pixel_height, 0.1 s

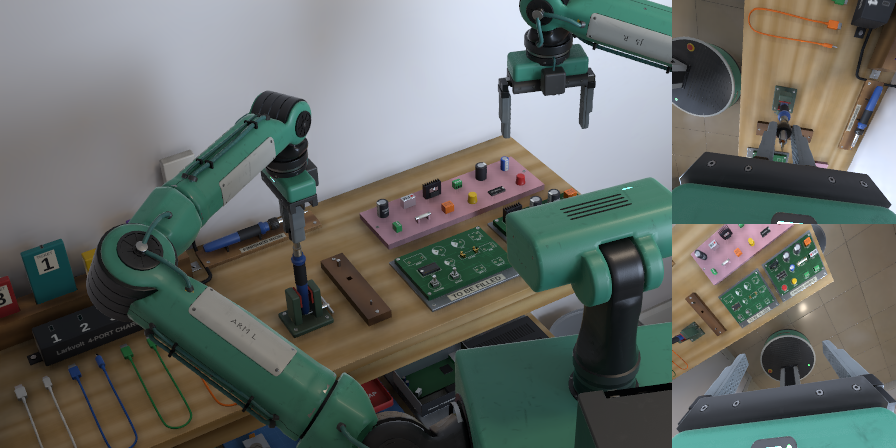R 247 948 1448, 0 100 0, 99 0 11, 110. L -151 1086 1400, 0 100 -1, -45 0 89, 21. Base. Camera 1283, -5 61 79, 100 8 0

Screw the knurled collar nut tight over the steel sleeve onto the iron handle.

R544123334500500500500 L294234185500500500495 B500500500
